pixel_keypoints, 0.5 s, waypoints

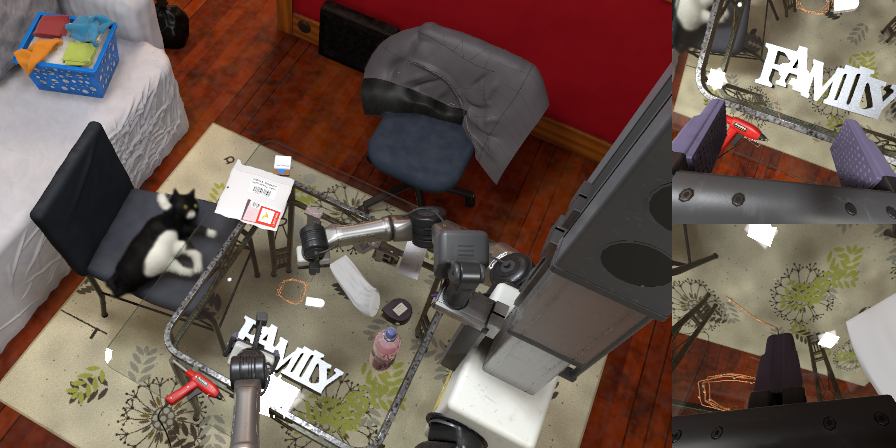R -71 134 1905, -5 51 86, 99 -7 9, 0. L -197 301 1496, -7 -8 99, 90 41 10, 94. Base. Camera 2482, 6 -51 -86

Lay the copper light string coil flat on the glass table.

R464533500460565498467558503 L414708500 B500500500
